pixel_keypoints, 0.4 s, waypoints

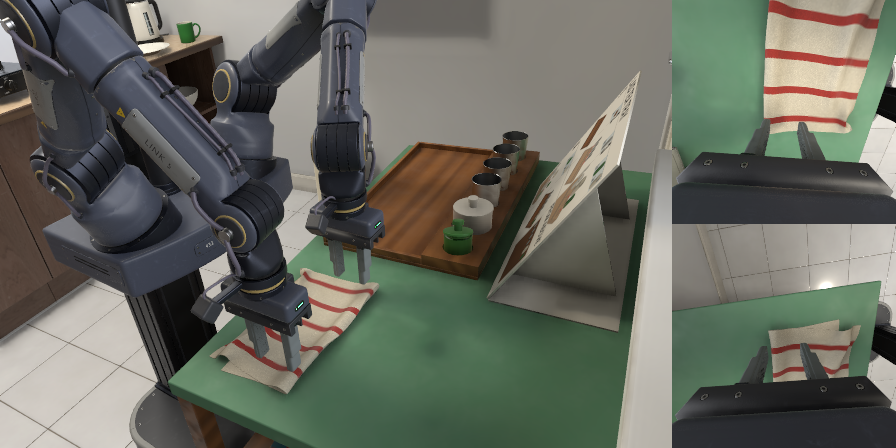R -82 180 730, 10 85 51, -84 -20 50, 46. L 26 79 876, 9 85 52, -84 -22 50, 39. Base. Camera 571, -10 -85 -51

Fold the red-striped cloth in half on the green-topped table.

R366561594403667580375652577 L449466568452552555477559557 B500500500
